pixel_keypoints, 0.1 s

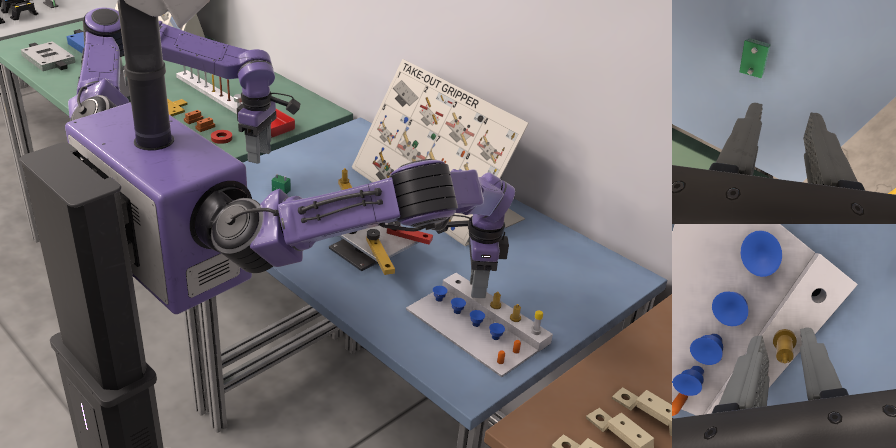R 285 123 1685, -1 83 56, 8 -56 83, 31. L -180 -167 1971, -1 83 56, -41 51 -75, 40. Base. Camera 1938, 1 -83 -56

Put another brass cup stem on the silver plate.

R647517501641594508639585493 L420324500 B500500500
